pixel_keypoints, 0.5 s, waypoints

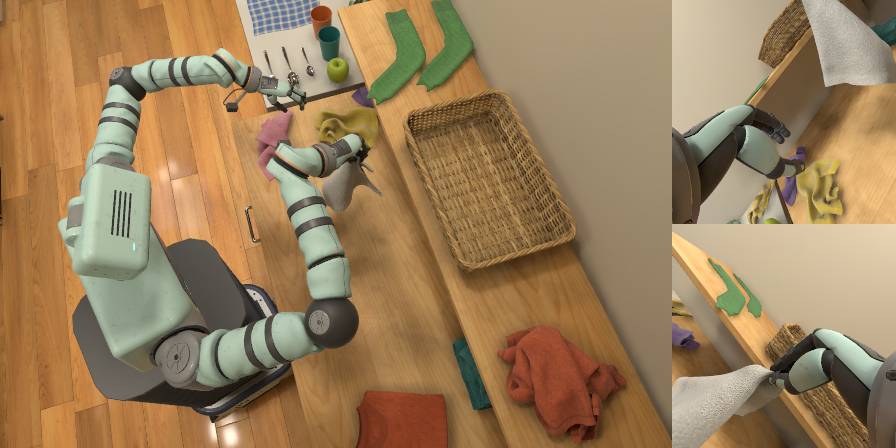R 48 -145 1028, 35 16 92, 77 -61 -19, 0, tips 14 29 104, 19 41 105, 5 40 106. L -112 -303 1251, 38 37 85, -93 10 36, 36, tips 13 -15 104, 18 -64 105, 4 -63 105. Base. Camera 2130, -4 -38 -93

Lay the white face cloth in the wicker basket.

R502369501517402502526390501t502526489i496482491m500492495 L434282501448327500465322502t500500500m500500500 B506530368
